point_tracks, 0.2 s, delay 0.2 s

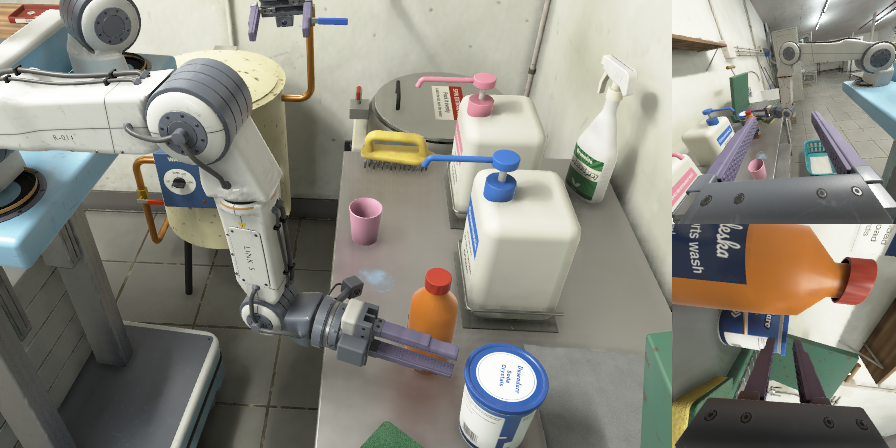R 140 173 765, 94 26 -21, 6 -75 -66, 26. L -97 -328 1029, 1 70 -71, -100 6 4, 80. Camera 744, 0 -76 -65
0: (355.4, 330.7, 0.790)
1: (441.9, 369.6, 0.780)
2: (448.5, 347.9, 0.750)
10: (281.8, 0.1, 1.114)
11: (249.2, 32.9, 1.031)
12: (307.3, 28.4, 1.026)

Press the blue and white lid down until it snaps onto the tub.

0: (361.1, 304.8, 0.759)
1: (440.4, 357.2, 0.766)
2: (455.6, 336.7, 0.736)
10: (281.7, 0.0, 1.114)
11: (249.1, 32.8, 1.031)
12: (307.2, 28.4, 1.026)
